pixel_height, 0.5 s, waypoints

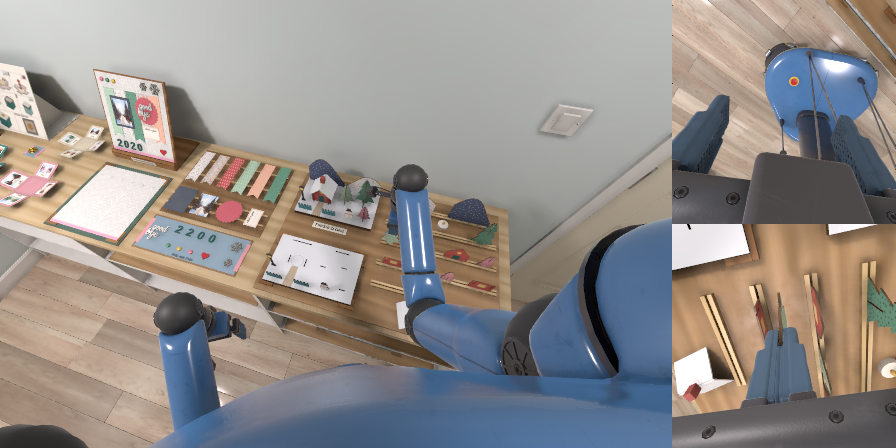R 175 724 446, 0 100 0, 30 0 95, 3. L -285 743 141, 0 100 0, 98 0 22, 94. Base. Camera 898, 0 84 54, 100 0 0

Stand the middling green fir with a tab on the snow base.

R334250133500500501497 L221337156 B500500500
